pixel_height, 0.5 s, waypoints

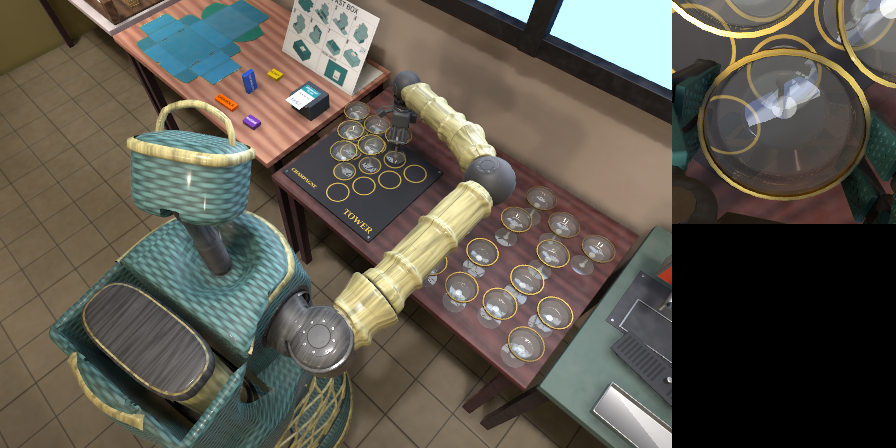R 183 1151 1066, -1 100 0, 25 0 97, 90. Base. Camera 1279, -3 85 53, 100 3 0

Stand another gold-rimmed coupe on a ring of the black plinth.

R397141109500500500521 B500500500
